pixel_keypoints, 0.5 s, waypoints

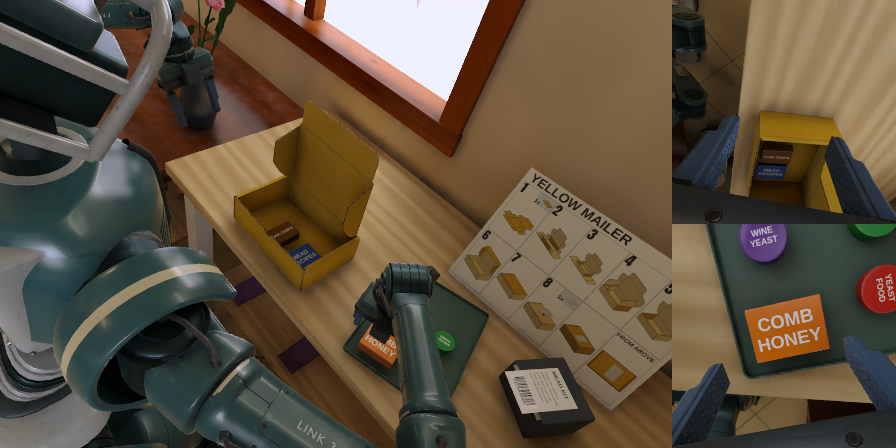R 86 203 796, -7 55 83, 83 50 -26, 93. L -295 -240 932, 12 74 66, 75 -50 43, 70. Base. Camera 773, 18 -67 -71

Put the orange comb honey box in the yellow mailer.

R556642571521651562570701563 L344250500 B500500500
